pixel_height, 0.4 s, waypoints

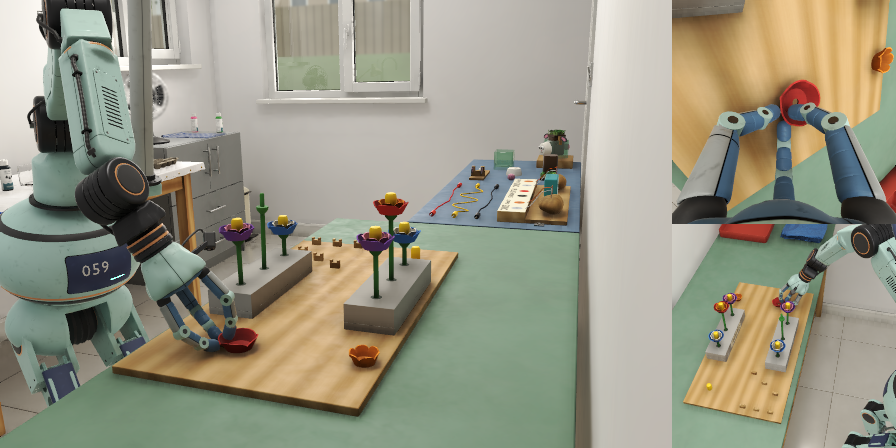R -182 376 846, 52 85 -3, 38 -26 -89, 12, tips 0 -14 147, 12 7 147, -13 7 147. Base. Camera 406, -1 25 97, 100 3 0

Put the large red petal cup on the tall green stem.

R217337028500500500488t500506500i493497500m506496500 B500500500
